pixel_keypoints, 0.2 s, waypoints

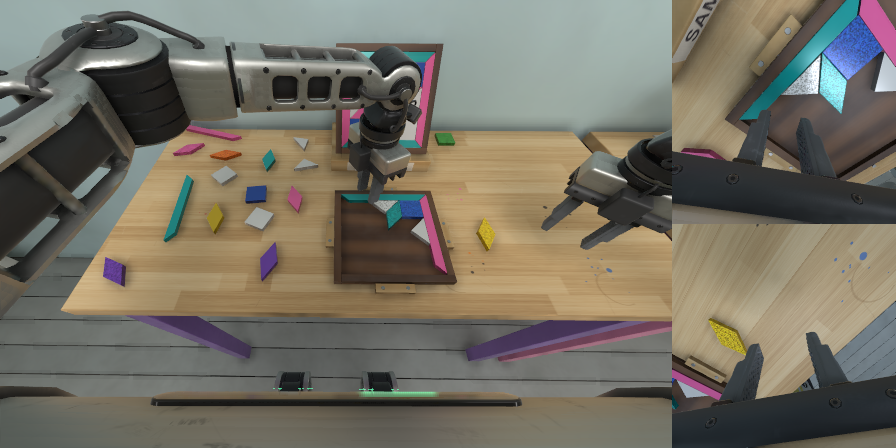R 380 12 396, 0 58 82, 78 51 -36, 47. L 65 -67 489, -4 59 80, 49 71 -50, 29. Base. Head 0 55. Camera 1284, 0 -57 -82

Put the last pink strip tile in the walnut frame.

R807429500 L510359534503442541501431513
